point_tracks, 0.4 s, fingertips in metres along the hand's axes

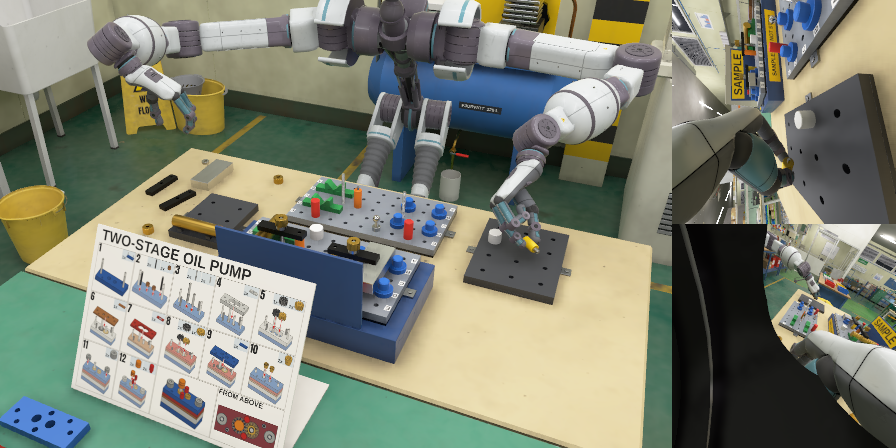R -440 -276 1729, 6 75 66, 92 21 -32, 74, tips 22 11 154, 34 105 155, 9 105 155. L 423 30 1413, 31 91 -27, 92 -22 32, 3, tips 22 -41 153, 24 -75 155, 9 -54 81. Base. Camera 877, -1 -83 -55
0: (161.9, 81.4, 1.650)
1: (158.1, 118.3, 1.744)
2: (187.2, 123.9, 1.714)
3 thumb: (0.022, 0.011, 0.154)
4 index: (0.034, 0.105, 0.155)
5 middle: (0.009, 0.105, 0.155)
10: (505.6, 187.8, 1.445)
11: (530.3, 235.4, 1.417)
12: (521.7, 237.8, 1.410)
13 thumb: (0.022, -0.041, 0.153)
14 index: (0.024, -0.075, 0.155)
15 middle: (0.009, -0.054, 0.081)
base: (0.000, 0.000, 0.000)

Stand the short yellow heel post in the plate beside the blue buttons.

0: (161.8, 81.5, 1.649)
1: (158.0, 118.4, 1.744)
2: (187.2, 123.9, 1.714)
3 thumb: (0.022, 0.010, 0.154)
4 index: (0.034, 0.106, 0.155)
10: (506.0, 184.2, 1.438)
11: (529.9, 232.3, 1.411)
12: (522.4, 234.4, 1.405)
13 thumb: (0.023, -0.054, 0.150)
14 index: (0.026, -0.062, 0.151)
15 middle: (0.009, -0.055, 0.080)
